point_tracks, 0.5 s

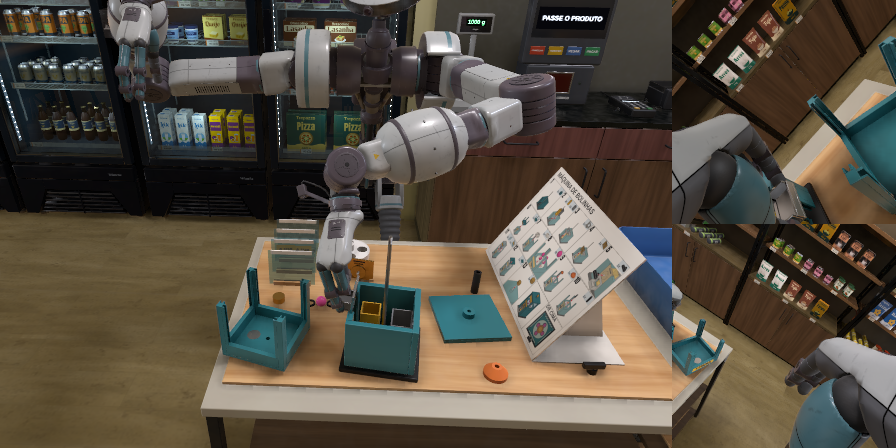R -430 -318 1113, -1 87 50, -2 50 -87, 119, tips 21 -14 152, 30 130 154, 6 130 155. L 13 143 994, 18 87 46, 20 -49 85, 23, tips 22 -29 153, 22 -89 154, 9 -56 79. Base. Camera 764, 1 -87 -50
0: (135.9, 26.8, 1.053)
1: (156.3, 75.7, 1.173)
2: (134.4, 91.3, 1.053)
3: (0.021, -0.014, 0.152)
4: (0.030, 0.130, 0.154)
5: (0.006, 0.130, 0.155)
10: (330.4, 243.0, 0.938)
11: (343.3, 286.9, 1.012)
12: (339.2, 299.8, 0.975)
13: (0.022, -0.029, 0.153)
14: (0.022, -0.089, 0.154)
15: (0.009, -0.056, 0.079)
base: (0.000, 0.000, 0.000)

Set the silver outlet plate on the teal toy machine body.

0: (135.9, 26.8, 1.053)
1: (156.3, 75.7, 1.173)
2: (134.4, 91.2, 1.053)
10: (330.3, 255.3, 0.953)
11: (342.0, 299.8, 1.020)
12: (339.3, 308.5, 0.996)
13: (0.023, -0.036, 0.152)
14: (0.023, -0.082, 0.154)
